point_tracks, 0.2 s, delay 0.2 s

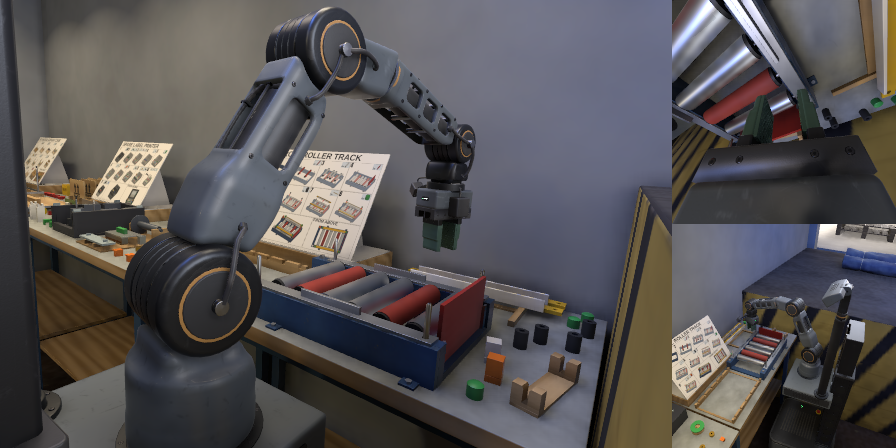R 201 36 757, -5 98 17, 86 -5 51, 32. Base. Camera 299, 6 -98 -17
0: (445.1, 179.6, 0.737)
1: (429.0, 242.8, 0.744)
2: (448.7, 240.9, 0.770)
base: (0.000, 0.000, 0.000)

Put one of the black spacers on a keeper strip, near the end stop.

0: (511.8, 190.6, 0.661)
1: (487.3, 258.4, 0.683)
2: (517.8, 260.4, 0.681)
